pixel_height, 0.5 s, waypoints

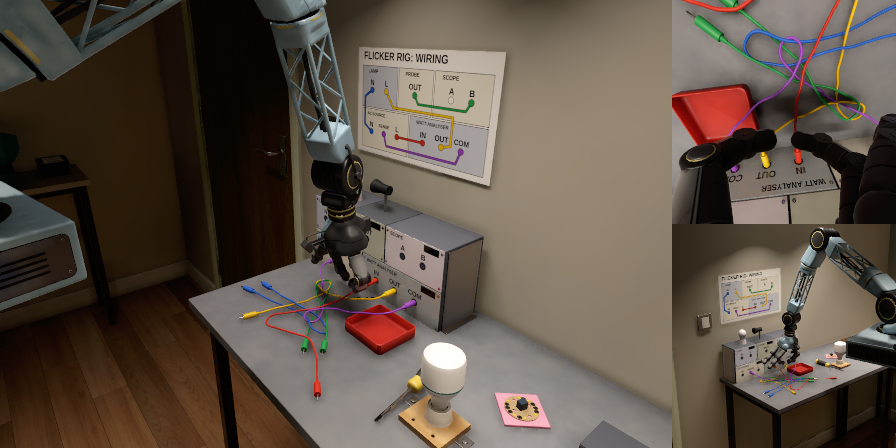R 29 539 944, 10 99 12, -46 -6 89, 17, tips 0 -21 157, 30 122 159, 0 19 160, -30 123 159. Base. Camera 620, 0 38 92, 100 1 0

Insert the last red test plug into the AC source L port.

R337300082504569506501t500500500i500503497m500500500r500502498 B500500500
